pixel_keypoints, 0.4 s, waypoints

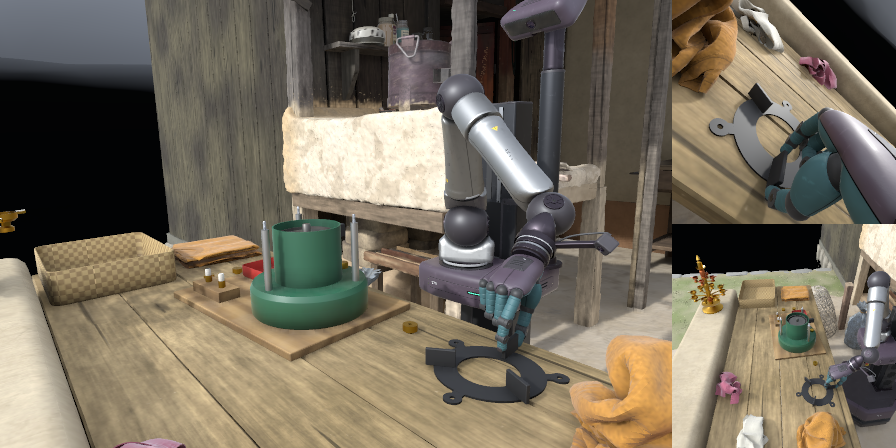R 270 180 713, -14 99 3, -71 -8 -70, 25, tips 14 19 124, 15 73 125, 6 45 63, -10 43 56, -22 42 51. Base. Camera 347, -4 -98 -19

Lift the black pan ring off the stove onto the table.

R684552499680664501665668495t500495500i500505500m500499501r500500500l501499501 B500500500
